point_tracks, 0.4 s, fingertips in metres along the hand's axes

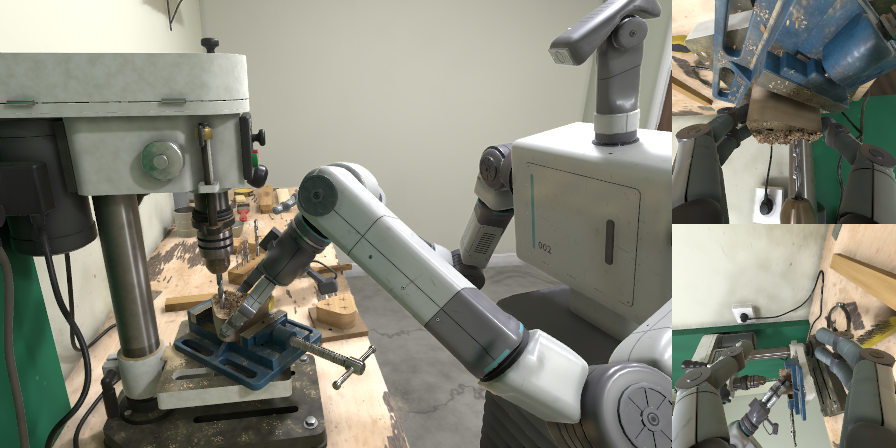R -118 10 941, -83 28 -49, 9 92 37, 70, tips 0 -44 146, 12 43 146, -12 43 147. L -140 124 623, -65 70 30, -9 32 -94, 70, tips 0 47 145, 12 -40 146, -12 -40 147. Camera 1338, -1 -95 -32
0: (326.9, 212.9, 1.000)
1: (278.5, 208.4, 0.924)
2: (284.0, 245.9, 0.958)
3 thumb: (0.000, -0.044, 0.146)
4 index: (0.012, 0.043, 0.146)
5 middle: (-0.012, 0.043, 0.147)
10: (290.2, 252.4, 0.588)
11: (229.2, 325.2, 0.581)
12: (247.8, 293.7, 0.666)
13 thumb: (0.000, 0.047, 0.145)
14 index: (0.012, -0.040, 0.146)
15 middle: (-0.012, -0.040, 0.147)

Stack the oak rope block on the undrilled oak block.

0: (326.9, 212.9, 1.000)
1: (278.5, 208.4, 0.924)
2: (284.1, 245.9, 0.958)
4 index: (0.012, 0.043, 0.147)
10: (295.4, 250.0, 0.595)
11: (236.8, 318.9, 0.595)
12: (251.6, 293.3, 0.666)
13 thumb: (0.000, 0.031, 0.144)
14 index: (0.012, -0.026, 0.145)
15 middle: (-0.012, -0.026, 0.145)
